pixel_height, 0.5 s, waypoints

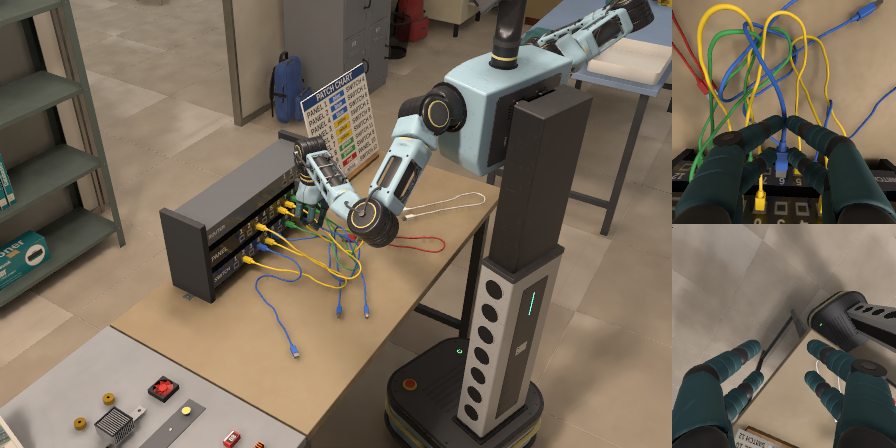R 596 989 1952, 0 100 0, 4 0 -100, 44, tips 19 -30 131, 19 30 131, -19 30 131, -19 -30 131. L -63 1066 1474, 0 100 0, -49 0 -87, 1, tips 19 9 132, 19 -8 132, -19 -13 131, -19 10 130. Base. Camera 1219, 0 59 81, 100 0 0

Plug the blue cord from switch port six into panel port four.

R519115229500500500501i500501500r500500500 L287223140500501500499t500467476i500545459m500543466r500458465 B500500500
